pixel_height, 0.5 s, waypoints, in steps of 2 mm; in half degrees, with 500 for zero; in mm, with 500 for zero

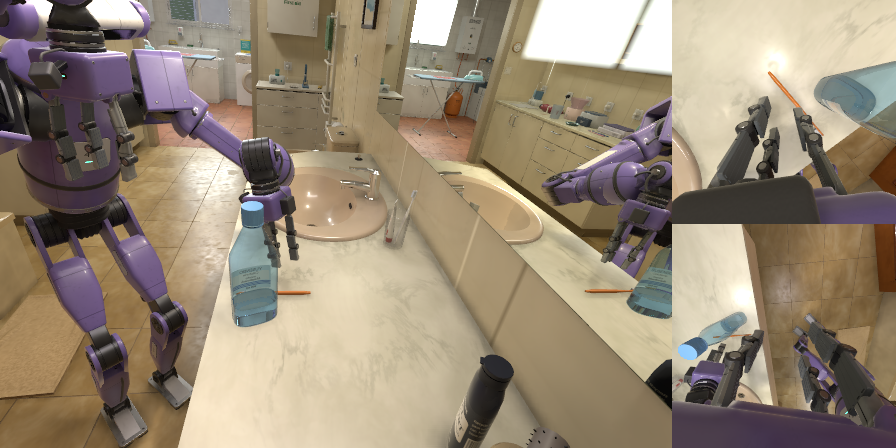R -345 224 531, 0 100 0, -98 0 18, 60. L -92 498 708, 22 97 -13, -38 -4 -92, 30. Camera 1413, 5 49 87, 100 -9 0

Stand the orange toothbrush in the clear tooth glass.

R106164594 L251262450489461528500
